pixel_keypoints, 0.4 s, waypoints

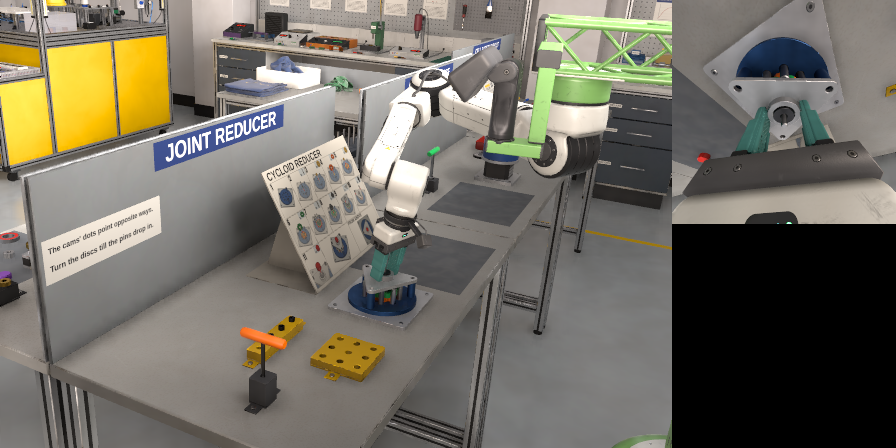R 108 103 1506, -19 85 49, -71 23 -67, 43. Base. Camera 1570, 4 -93 -36

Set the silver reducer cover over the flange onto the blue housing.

R560499500559561502536575498 B500500500
